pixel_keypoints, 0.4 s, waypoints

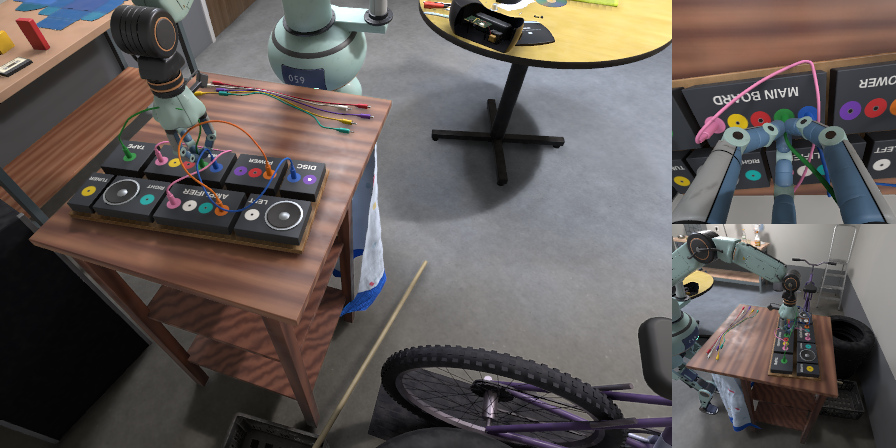R -288 -147 826, 5 63 78, 65 57 -50, 0, tips 0 -6 146, 8 4 146, -7 4 146. Base. Camera 1478, -5 -63 -77

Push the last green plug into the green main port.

R335301471353370484362387466t500485501i510507501m488507501 B500500500
